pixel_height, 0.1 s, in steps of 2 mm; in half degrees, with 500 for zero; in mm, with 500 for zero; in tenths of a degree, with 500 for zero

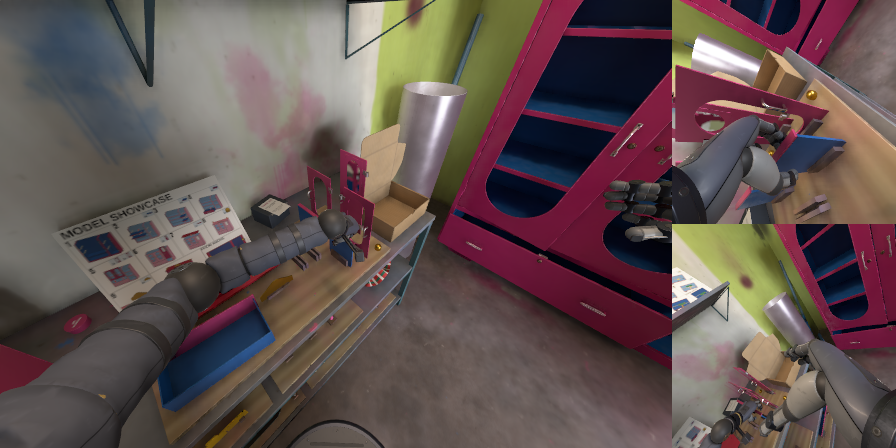R 376 180 223, -77 33 54, 59 4 81, 96, tips 15 -12 123, 21 106 124, 4 106 125, -13 107 122, -28 104 102. L 17 552 520, -29 91 31, -72 0 -69, 33, tips 15 -23 125, 23 -71 126, 6 -71 125, -10 -41 66, -21 -39 60. Base. Camera 1492, 0 68 73, 100 0 0

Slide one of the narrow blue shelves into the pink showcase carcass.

R630208656 L340238470500500500489t500494500i500506500m500505500r500500500l500500500 B500500500
